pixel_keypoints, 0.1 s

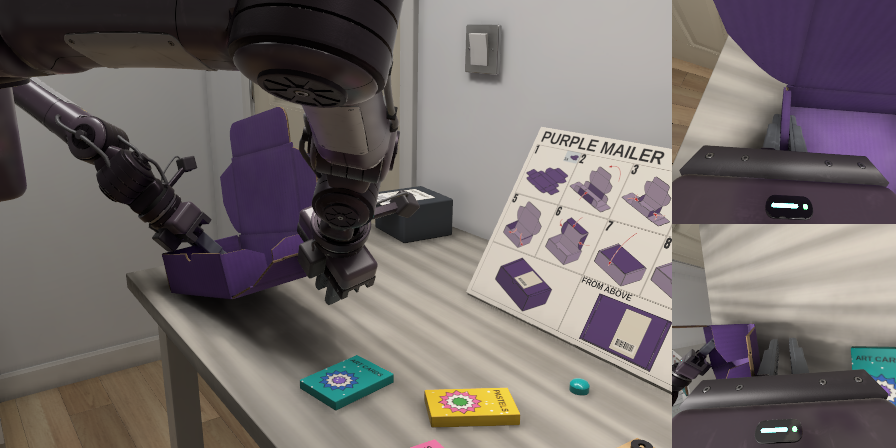R -10 85 921, -11 58 81, 50 73 -46, 15. L -190 59 1163, 65 63 43, 57 -3 -82, 9. Base. Camera 1269, -2 -96 -30

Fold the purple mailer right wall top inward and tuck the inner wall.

R498522509482581509497617505 L336486490391554500384552496 B500500500
